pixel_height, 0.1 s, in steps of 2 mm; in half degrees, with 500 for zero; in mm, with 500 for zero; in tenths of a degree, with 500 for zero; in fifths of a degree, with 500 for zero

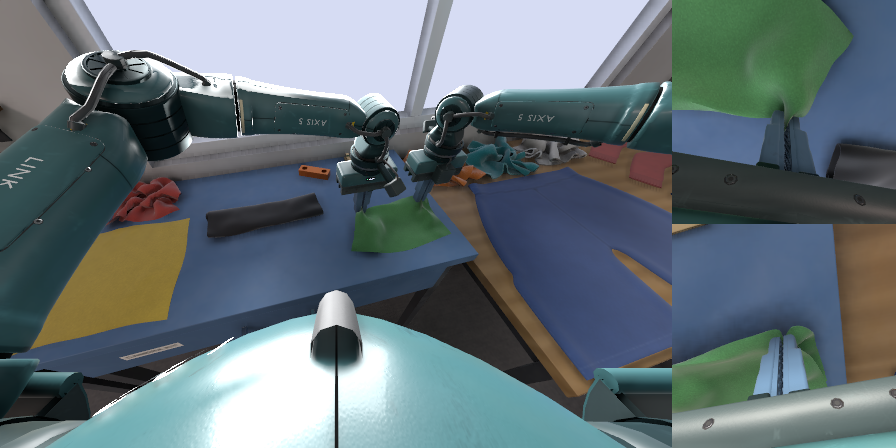R 206 367 413, -2 100 6, 97 1 26, 2. L 57 368 374, -3 100 6, -97 -1 -25, 3. Base. Head 0 49. Camera 1210, 0 75 66, 100 0 0

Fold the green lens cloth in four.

R414195414495500498502 L357206413495500498503 B500500500
